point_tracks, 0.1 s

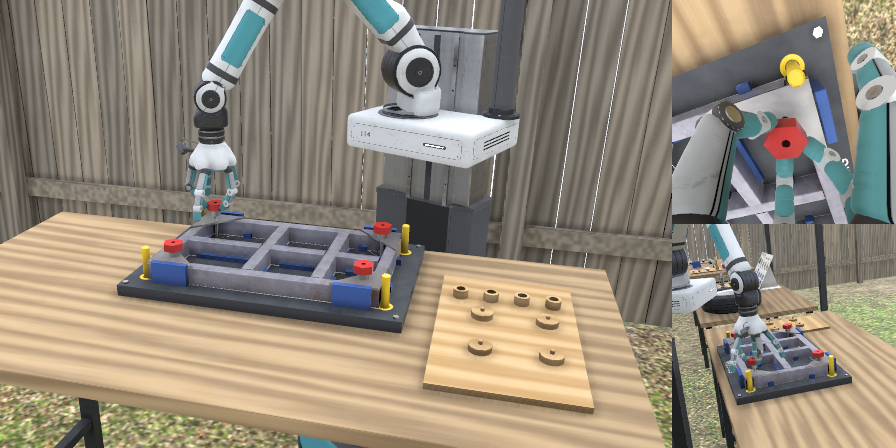R -285 -49 1562, -2 93 36, 100 0 6, 33, tips 0 -24 146, 89 -29 145, 16 20 146, -13 19 145, -90 -29 145. Base. Camera 597, 2 -94 -35
0: (211.4, 152.7, 1.519)
1: (202.7, 202.2, 1.561)
2: (225.3, 202.2, 1.564)
3: (0.000, -0.024, 0.146)
4: (0.089, -0.029, 0.145)
5: (0.016, 0.020, 0.146)
6: (-0.013, 0.019, 0.145)
7: (-0.090, -0.029, 0.145)
base: (0.000, 0.000, 0.000)

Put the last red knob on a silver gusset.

0: (211.7, 155.0, 1.521)
1: (206.2, 204.4, 1.563)
2: (222.3, 204.4, 1.565)
3: (0.000, -0.004, 0.135)
5: (0.005, 0.001, 0.135)
6: (-0.004, 0.006, 0.137)
